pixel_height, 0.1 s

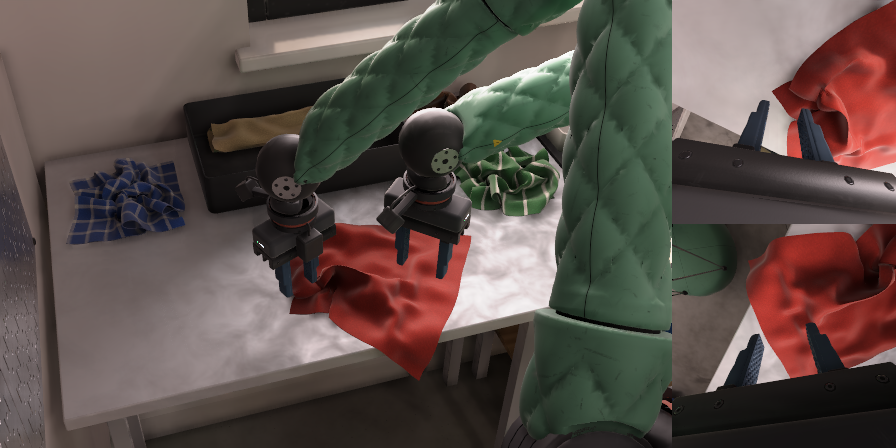R 123 845 885, 0 100 0, -88 0 47, 50. L -55 880 884, 2 100 1, 78 -3 63, 34. Camera 943, 0 66 75, 100 0 0

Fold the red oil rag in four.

R421261098 L297283055500508500500
